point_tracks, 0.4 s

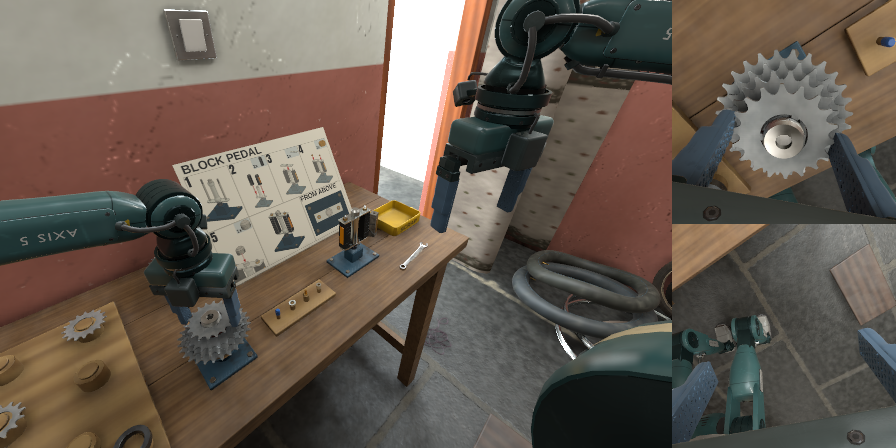R 187 -17 390, 0 83 56, 91 -23 34, 110. L -208 152 478, -1 82 57, 100 3 -4, 73. Base. Camera 509, 0 -83 -56
0: (503.1, 118.0, 0.323)
1: (435.7, 221.2, 0.368)
2: (508.2, 200.1, 0.412)
10: (188.2, 261.0, 0.410)
11: (236.8, 316.7, 0.477)
12: (181.1, 314.2, 0.480)
base: (0.000, 0.000, 0.000)

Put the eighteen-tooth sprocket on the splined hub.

10: (189.6, 266.1, 0.415)
11: (234.5, 320.3, 0.482)
12: (185.1, 318.0, 0.485)
